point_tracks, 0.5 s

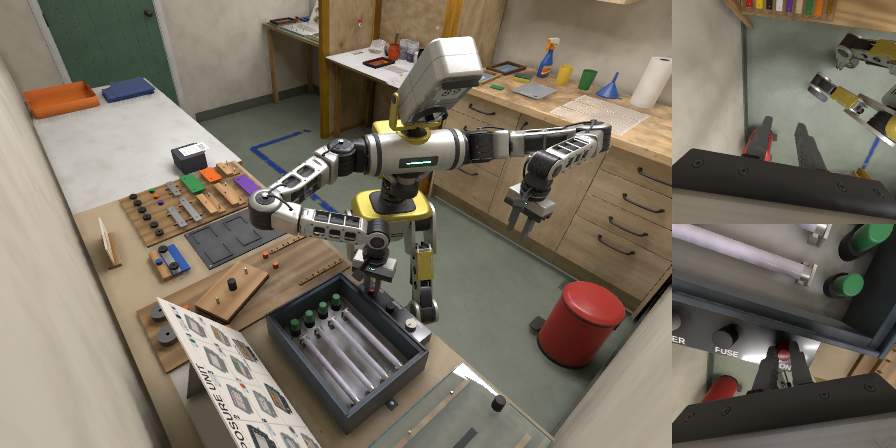R 102 186 1086, -1 77 63, -93 -24 28, 17. L 504 18 1065, -2 77 63, -52 -55 65, 32. Base. Camera 888, 1 -77 -64
0: (374.0, 258.3, 1.010)
1: (377.1, 290.5, 1.081)
2: (364.6, 286.7, 1.091)
10: (531.2, 194.1, 0.989)
11: (508.7, 224.4, 1.082)
12: (524.4, 234.9, 1.048)
base: (0.000, 0.000, 0.000)

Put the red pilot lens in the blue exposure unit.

0: (374.2, 257.6, 1.008)
1: (378.9, 290.3, 1.078)
2: (363.1, 285.5, 1.091)
10: (531.0, 194.1, 0.989)
11: (508.6, 224.3, 1.083)
12: (524.2, 234.9, 1.048)
